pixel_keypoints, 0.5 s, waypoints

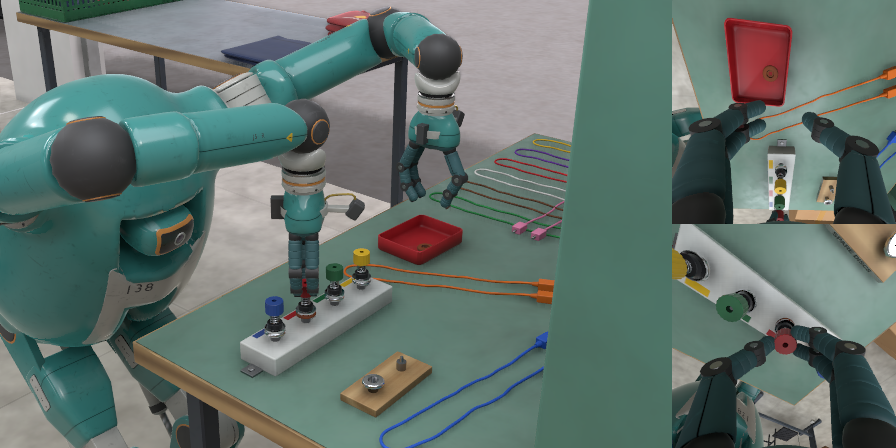R -43 83 1257, 0 91 43, -2 43 -90, 16, tips 0 -17 144, 12 15 145, -12 17 146. L 160 -49 1465, 0 91 42, 76 27 -59, 40, tips 0 29 145, 12 -28 146, -12 -28 146. Base. Camera 704, 0 -91 -42

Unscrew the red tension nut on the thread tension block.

R467471500462581491474587509t500511496i500492498m500490497 L597354500609462499577448501t500500500i500501500m500501500 B499500500
